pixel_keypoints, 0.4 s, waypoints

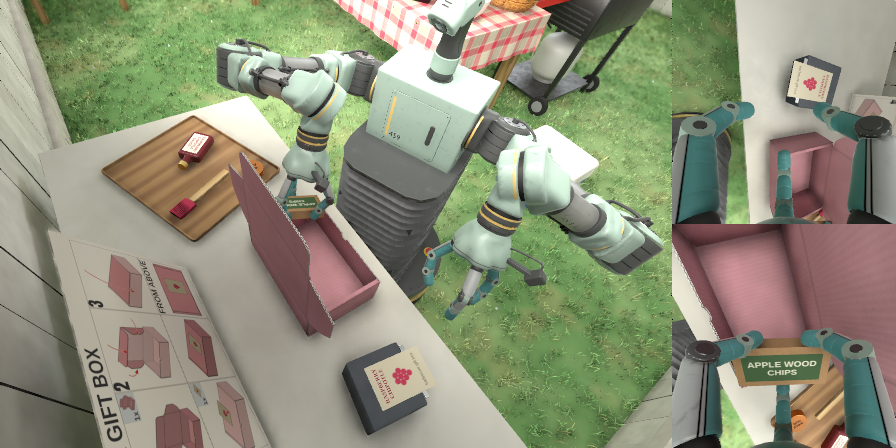R -81 -31 756, -22 79 57, -96 -27 0, 62, tips 0 -36 146, 29 13 145, -43 23 147. L 204 127 625, -29 83 48, -29 41 -87, 76, tips 0 46 146, 40 -23 146, -40 -23 146. Base. Camera 1534, 10 -58 -81

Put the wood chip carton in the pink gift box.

R499481426508553448475551435t500509498i486500496m525484493 L647524500614633496614582504t500500500i501500500m500500500 B500500500
